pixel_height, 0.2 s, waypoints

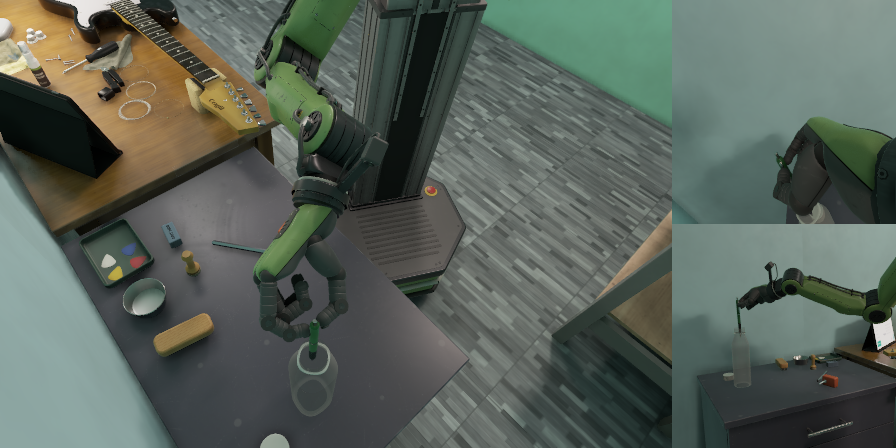R 4 424 155, 37 52 -77, -88 -7 -47, 1, tips 18 36 106, 18 59 108, 6 44 67, -10 41 60. Camera 710, 5 82 58, 100 -6 0

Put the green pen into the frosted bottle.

R315344256501504501499t500501499i501499498m500500500r500501499
